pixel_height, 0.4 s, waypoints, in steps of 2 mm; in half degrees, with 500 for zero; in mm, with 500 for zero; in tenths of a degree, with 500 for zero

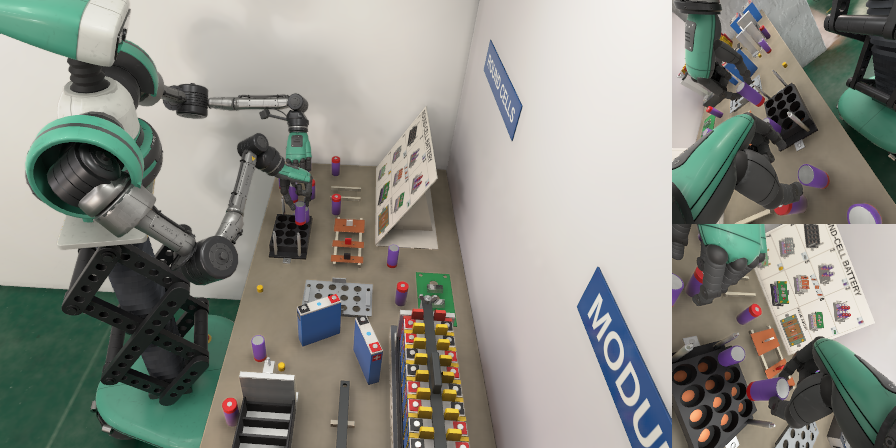R -88 843 1066, 12 96 -24, 90 0 45, 14, tips 16 26 124, 16 65 125, 7 45 63, -10 43 56, -22 41 51. L -119 881 1250, 0 100 0, -1 0 100, 32, tips 15 -14 124, 15 -79 126, 6 -43 75, -10 -40 66, -22 -39 59. Base. Camera 1785, 1 65 76, 100 -1 0

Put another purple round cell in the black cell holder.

R299203471500500500486t501516495i502483495m500500500r500499500l501499501 L292176447501509500499t500500500i500500500m500500499r500500500l500500500 B500500500
